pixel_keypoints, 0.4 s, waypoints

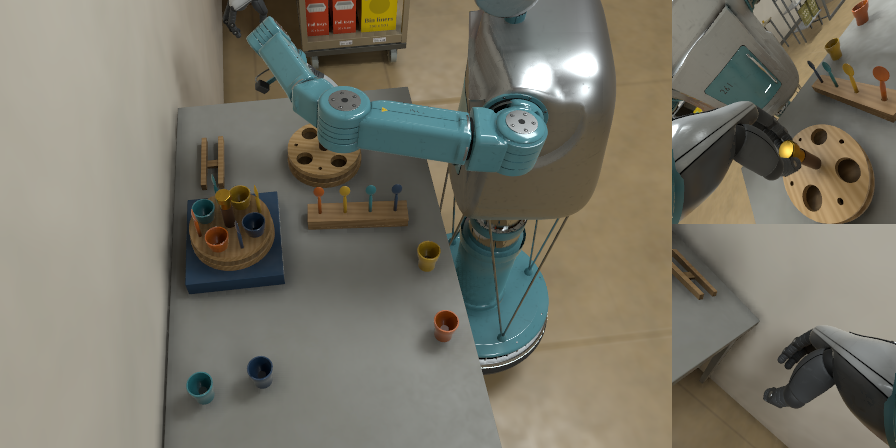R -218 -488 1630, 2 58 81, -98 17 -10, 44, tips 15 17 125, 21 76 126, 5 76 125. L -30 -234 1445, 2 58 82, -99 -11 11, 24, tips 16 -27 124, 21 -66 126, 5 -65 125. Base. Camera 1170, -2 -59 -81

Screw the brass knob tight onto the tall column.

R406149500427207501398212500t500500500i500500500m500500501 L483280500475340499497341500t500502500i500499500m500498500 B500500500
